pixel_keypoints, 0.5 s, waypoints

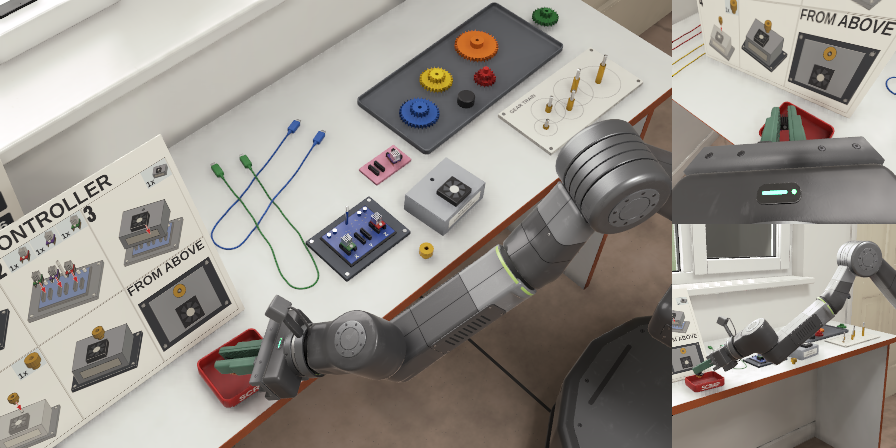R -148 186 1337, -83 16 54, 23 -78 58, 11. Camera 1980, 0 -60 -80

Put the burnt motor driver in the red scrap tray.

R466695524395715525400698520
